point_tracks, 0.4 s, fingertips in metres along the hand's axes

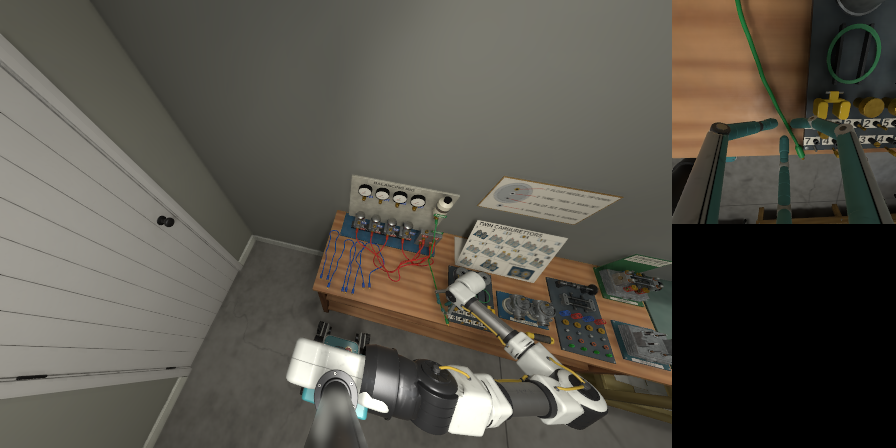R 522 397 1095, 3 58 82, 71 57 -42, 23, tips 0 -18 200, 15 9 199, -15 9 199. Base. Camera 1183, -1 -51 -86
0: (451.5, 296.7, 0.997)
1: (437.8, 301.2, 1.104)
2: (445.7, 307.4, 1.086)
3 thumb: (0.000, -0.018, 0.200)
4 index: (0.015, 0.009, 0.199)
5 middle: (-0.015, 0.009, 0.199)
base: (0.000, 0.000, 0.000)

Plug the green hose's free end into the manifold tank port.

0: (449.1, 297.7, 1.017)
1: (436.5, 302.2, 1.123)
2: (442.7, 307.3, 1.108)
3 thumb: (0.000, -0.013, 0.200)
4 index: (0.012, 0.006, 0.199)
5 middle: (-0.011, 0.006, 0.199)
